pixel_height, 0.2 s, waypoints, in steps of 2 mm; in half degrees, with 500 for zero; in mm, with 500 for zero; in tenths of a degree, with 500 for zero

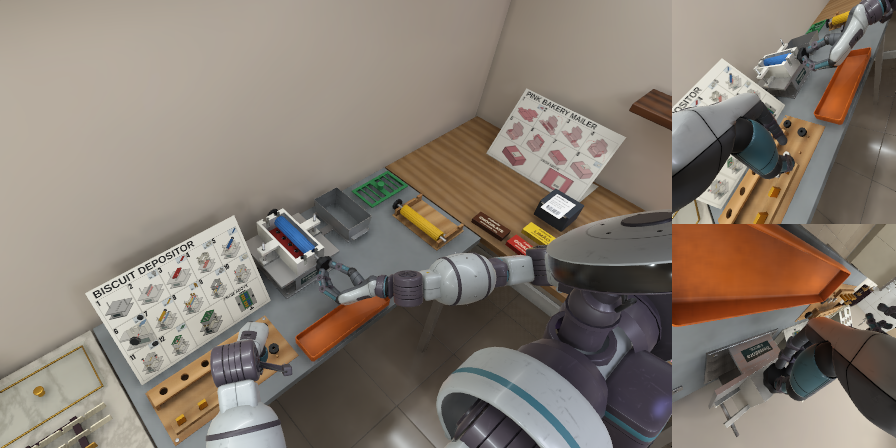R 25 1086 829, -65 -2 76, -66 50 -56, 14, tips 22 41 153, 34 75 154, 9 75 155. L -148 1057 524, -1 100 1, 6 1 -100, 11, tips 21 -36 153, 23 -80 155, 9 -54 93. Base. Camera 2052, 3 73 68, 100 -4 0

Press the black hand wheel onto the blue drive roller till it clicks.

R330270483500500500501t500500500i500500500m500500500 L258358497500500500501t499500499i499500500m500500500 B501500500
